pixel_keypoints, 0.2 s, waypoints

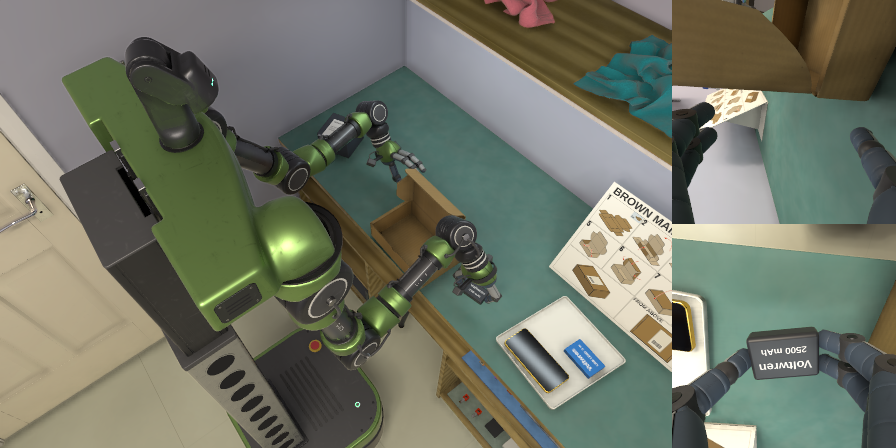R 367 175 1381, 17 53 83, -71 -52 48, 52, tips 0 -34 145, 12 35 146, -12 35 146. L 229 -131 1591, 60 77 -21, -17 38 91, 116, tips 0 67 146, 12 -66 146, -12 -66 146. Base. Camera 2121, -11 -56 -82

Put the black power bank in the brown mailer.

R616555506624596509606578504t500515497i500487498m500487498 L550390500568447497581419503i500500500m500500500 B500500500
